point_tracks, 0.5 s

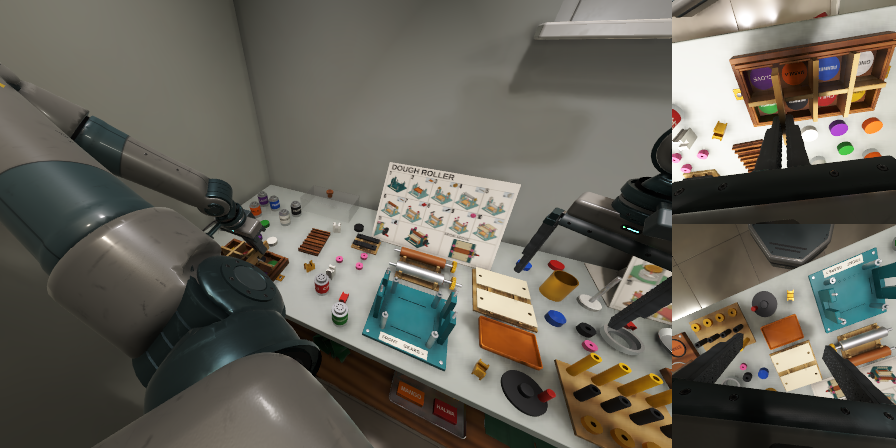R 408 118 400, 0 79 62, -58 -50 64, 128. L -248 83 738, 13 56 82, -91 -26 33, 7. Base. Head 55 38. Camera 607, 0 -78 -62
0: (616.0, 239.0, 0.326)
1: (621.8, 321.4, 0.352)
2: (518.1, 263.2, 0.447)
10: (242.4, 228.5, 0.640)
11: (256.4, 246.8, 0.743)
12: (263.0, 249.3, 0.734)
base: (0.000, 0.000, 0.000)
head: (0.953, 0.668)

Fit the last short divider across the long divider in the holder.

0: (615.8, 238.9, 0.326)
1: (621.5, 321.2, 0.353)
2: (517.9, 263.0, 0.447)
10: (243.4, 233.3, 0.650)
11: (258.2, 250.8, 0.752)
12: (263.0, 252.6, 0.746)
